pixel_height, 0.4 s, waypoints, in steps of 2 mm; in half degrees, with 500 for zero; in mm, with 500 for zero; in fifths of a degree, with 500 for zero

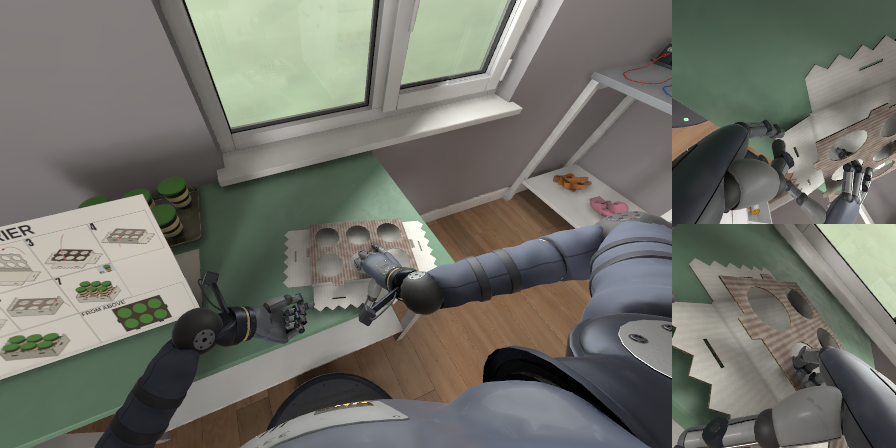R 91 616 283, 2 99 11, -49 -9 87, 96, tips 81 -14 103, 22 96 121, 4 101 123, -12 93 122, -36 122 87. L -53 542 210, 91 0 42, -1 -100 2, 0, tips 33 -78 95, 29 -115 119, 6 -40 64, -10 -38 59, -22 -37 55. Head -14 53. Camera 1365, 0 79 61, 100 0 0

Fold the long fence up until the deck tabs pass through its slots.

R370284369495499498497t500500500i499498501m502493505r498501500l495502496 L310289421493500493500t500500501i499506503m500500500r500500500l500500500
